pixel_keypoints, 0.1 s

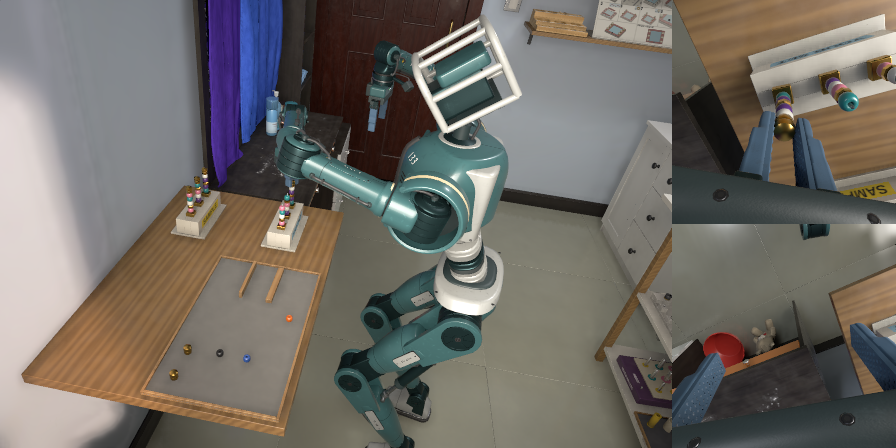R 130 -326 1520, -10 82 56, -34 50 -79, 110. L -133 -130 1456, -9 82 56, -62 39 -68, 18. Base. Camera 883, 10 -82 -57

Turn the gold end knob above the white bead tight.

R545289500 L457381500451436505460434496
